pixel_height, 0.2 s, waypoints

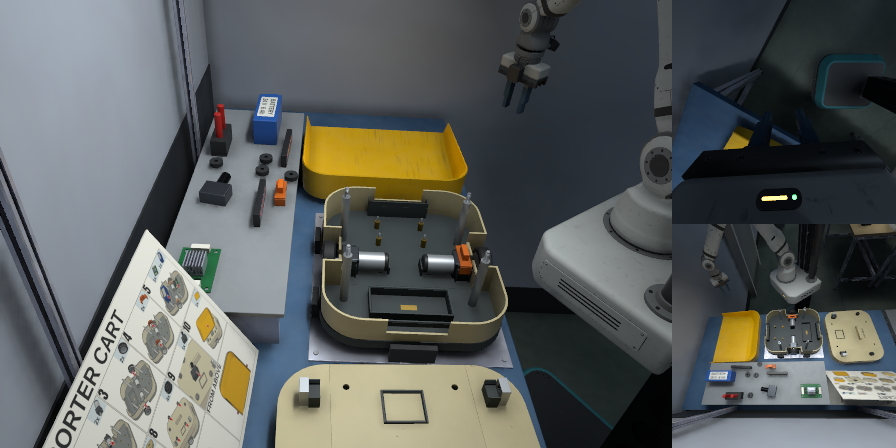R 490 617 1275, 0 100 0, 64 1 -77, 33. Base. Camera 769, 4 63 78, 100 -6 0

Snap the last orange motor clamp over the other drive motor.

R512104152500500500500 B523498587
